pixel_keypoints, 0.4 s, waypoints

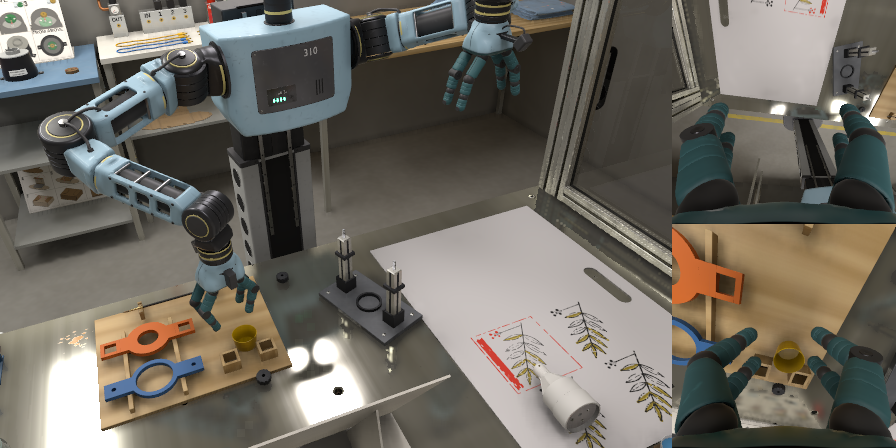R -208 166 1037, 3 82 57, 77 -38 50, 55, tips 19 -35 131, 19 36 131, -19 35 131, -19 -35 131. L 274 -245 1013, 4 82 57, -87 31 -38, 112, tips 19 66 131, 19 -66 131, -19 -66 131, -19 66 131. Base. Camera 794, -4 -82 -57

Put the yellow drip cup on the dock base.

R393564483380647491422628478t500500500i500501500m500499500r500500500 L652206500617315500670293500 B500500500
